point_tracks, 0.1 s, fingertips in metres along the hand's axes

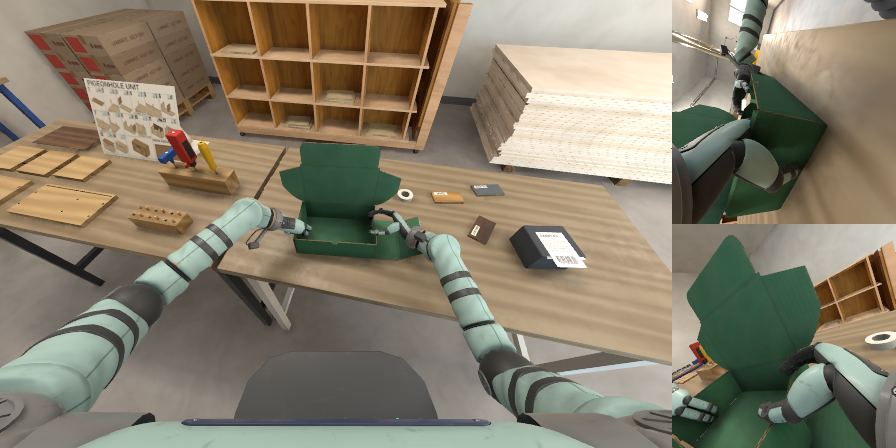R 111 -1 684, -96 11 26, 5 -84 55, 50, tips 16 10 105, 18 71 105, 7 75 105. L -113 30 729, 9 25 96, -100 -1 10, 4, tips 13 -30 103, 18 -46 103, 4 -47 103. Base. Head 0 49. Camera 609, 0 -62 -78
0: (412.5, 218.1, 0.653)
1: (371.8, 232.5, 0.665)
2: (370.9, 213.4, 0.703)
3 thumb: (0.016, 0.010, 0.105)
4 index: (0.018, 0.071, 0.105)
5 middle: (0.007, 0.075, 0.105)
10: (289.6, 222.8, 0.613)
11: (296.6, 232.1, 0.730)
12: (303.8, 232.1, 0.728)
13 thumb: (0.013, -0.030, 0.103)
14 index: (0.018, -0.046, 0.103)
15 middle: (0.004, -0.047, 0.103)
base: (0.000, 0.000, 0.000)
head: (0.001, 0.854)

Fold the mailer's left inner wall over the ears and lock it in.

0: (409.5, 218.5, 0.656)
1: (369.1, 233.3, 0.667)
2: (368.3, 213.9, 0.707)
3 thumb: (0.012, 0.008, 0.104)
5 middle: (0.003, 0.072, 0.105)
10: (288.9, 224.7, 0.619)
11: (297.4, 233.2, 0.736)
12: (303.3, 233.3, 0.733)
13 thumb: (0.017, -0.059, 0.087)
14 index: (0.017, -0.035, 0.098)
15 middle: (0.004, -0.042, 0.100)
